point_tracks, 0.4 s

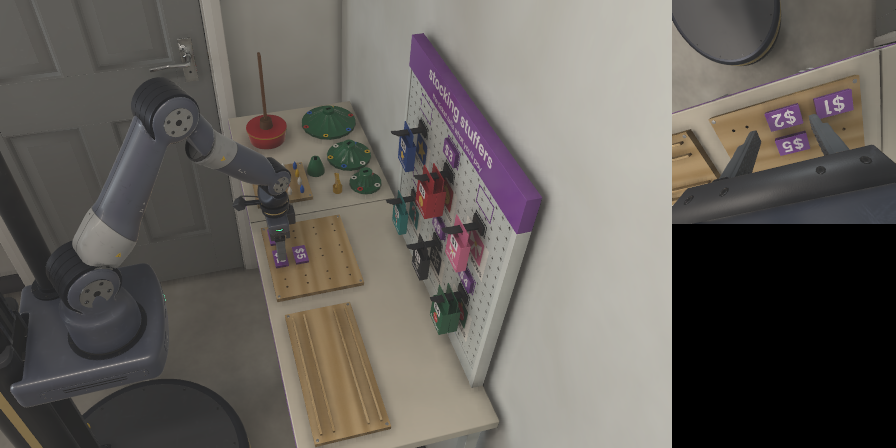R -143 52 1533, 1 71 70, -24 -68 69, 69. Base. Camera 1177, 0 -71 -71
0: (274.2, 208.9, 1.449)
1: (281.1, 256.3, 1.503)
2: (274.9, 231.4, 1.564)
base: (0.000, 0.000, 0.000)

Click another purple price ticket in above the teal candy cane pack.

0: (275.7, 217.4, 1.469)
1: (282.4, 263.9, 1.522)
2: (276.2, 239.0, 1.584)
